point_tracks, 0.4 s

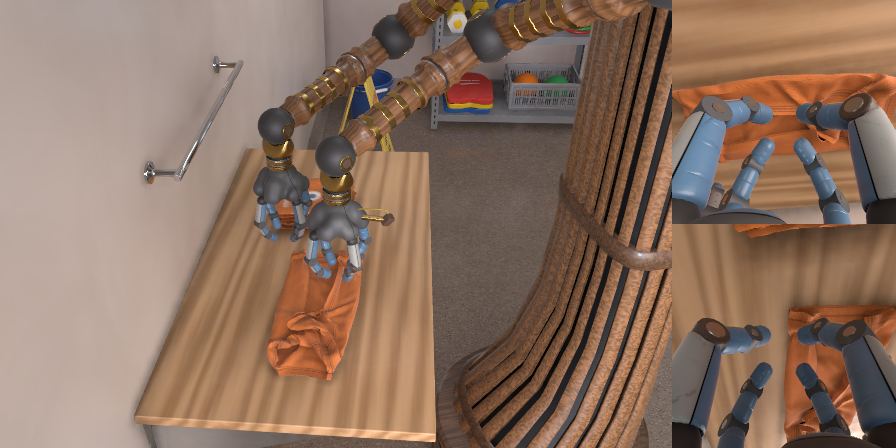R -125 12 1694, 3 82 57, 64 42 -64, 50, tips 0 -34 179, 34 0 179, 0 35 179, -35 0 179. L 7 96 1530, 3 82 58, 51 48 -71, 44, tips 0 33 177, 31 0 177, 0 -31 177, -31 0 177. Base. Camera 1080, -3 -82 -57
0: (280.7, 186.7, 1.625)
1: (276.2, 221.9, 1.717)
2: (292.8, 234.1, 1.672)
3: (0.000, -0.034, 0.179)
4: (0.034, 0.000, 0.179)
5: (0.000, 0.035, 0.179)
6: (-0.035, 0.000, 0.179)
10: (336.7, 221.8, 1.461)
11: (345.6, 273.4, 1.507)
12: (330.9, 258.4, 1.552)
13: (0.000, 0.033, 0.177)
14: (0.031, 0.000, 0.177)
15: (0.000, -0.031, 0.177)
16: (-0.031, 0.000, 0.177)
base: (0.000, 0.000, 0.000)

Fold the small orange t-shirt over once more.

0: (280.8, 186.7, 1.624)
1: (276.3, 222.0, 1.715)
2: (293.0, 234.2, 1.669)
3: (0.000, -0.035, 0.179)
4: (0.034, 0.000, 0.180)
5: (0.000, 0.036, 0.179)
10: (347.4, 209.8, 1.501)
11: (357.0, 260.3, 1.547)
12: (340.3, 246.2, 1.593)
13: (0.000, 0.035, 0.178)
14: (0.033, 0.000, 0.178)
15: (0.000, -0.033, 0.178)
16: (-0.034, 0.000, 0.178)
